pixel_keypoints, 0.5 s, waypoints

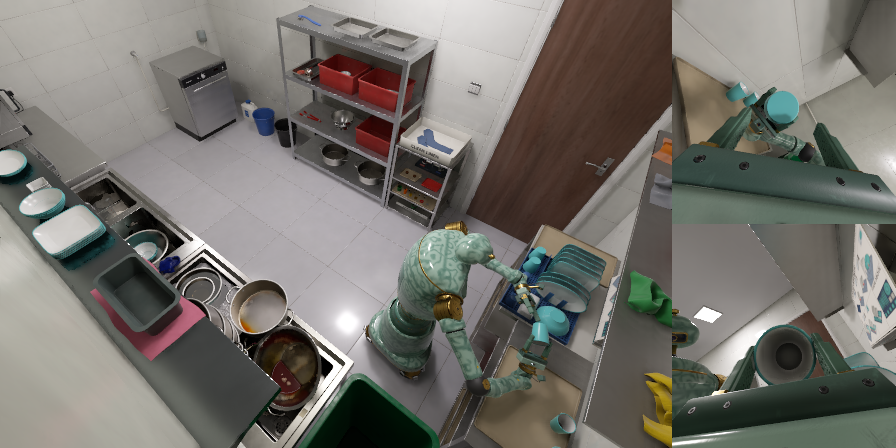R 926 529 1475, 34 -93 -16, 94 35 -4, 72. L 943 432 1551, 0 71 -70, -64 -54 -54, 88. Base. Camera 2499, 1 -65 -76

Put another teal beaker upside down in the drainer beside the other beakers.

R691707500694668500711677500 L688609489694636491700648487 B500500500
